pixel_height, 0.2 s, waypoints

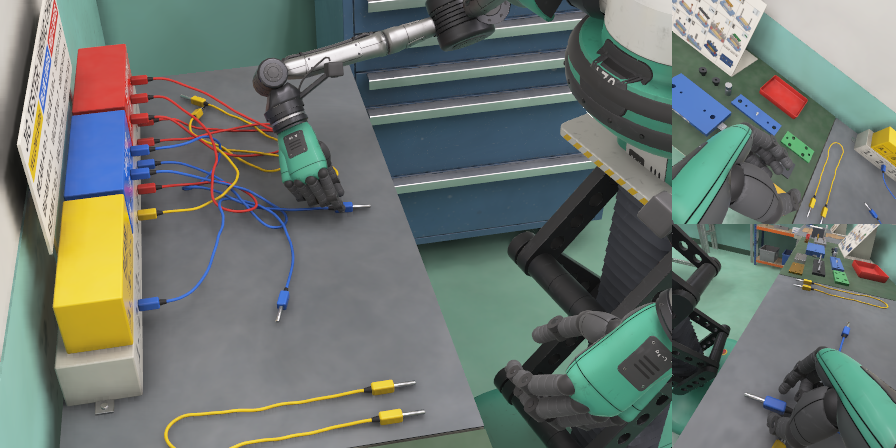R -26 912 1210, 44 90 4, 5 3 -100, 14, tips 15 26 124, 15 67 125, 6 44 74, -10 40 66, -21 39 59. L 157 621 582, -47 57 68, 57 -40 72, 25, tips 15 -26 124, 21 -67 126, 4 -67 125, -12 -68 122, -27 -69 109. Base. Camera 939, -2 62 78, 100 3 0

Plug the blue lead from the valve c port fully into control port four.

R339199021500499503500t500499499i500500500m500500500r500500500l501500498 L533353318500500500501r500501500l500500500 B500500500
